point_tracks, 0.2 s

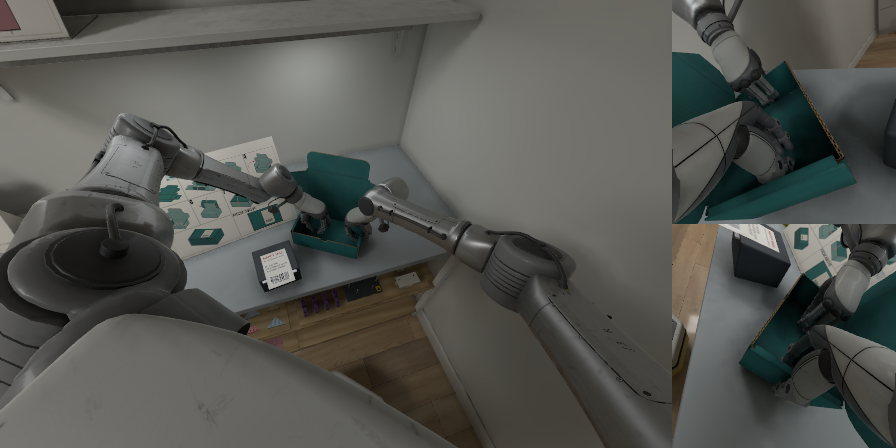R 83 47 839, 20 63 75, -93 -11 34, 5, tips 16 38 134, 24 59 133, 7 59 132, -11 46 56. L -71 18 879, 1 63 78, -99 -11 11, 8, tips 17 -40 132, 25 -63 134, 6 -65 134, -11 -44 67. Base. Head 28 52. Camera 718, 0 -62 -78
0: (354.1, 213.7, 0.749)
1: (362.7, 237.3, 0.835)
2: (355.6, 236.4, 0.844)
3: (0.016, 0.038, 0.134)
4: (0.024, 0.059, 0.133)
5: (0.007, 0.059, 0.132)
6: (-0.011, 0.046, 0.056)
10: (312.3, 205.0, 0.786)
11: (311.4, 227.5, 0.881)
12: (319.0, 228.4, 0.878)
13: (0.017, -0.040, 0.132)
14: (0.025, -0.063, 0.134)
15: (0.006, -0.065, 0.134)
16: (-0.011, -0.044, 0.067)
base: (0.000, 0.000, 0.000)
head: (0.493, 0.903)

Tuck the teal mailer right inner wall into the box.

0: (354.0, 216.2, 0.765)
1: (362.4, 240.2, 0.847)
2: (356.9, 239.5, 0.855)
3: (0.018, 0.057, 0.127)
4: (0.024, 0.056, 0.132)
5: (0.007, 0.057, 0.132)
6: (-0.012, 0.047, 0.060)
10: (312.1, 207.8, 0.796)
11: (310.4, 229.7, 0.891)
12: (319.2, 230.8, 0.887)
13: (0.016, -0.037, 0.133)
14: (0.025, -0.065, 0.135)
15: (0.007, -0.066, 0.135)
16: (-0.011, -0.044, 0.068)
head: (0.491, 0.903)
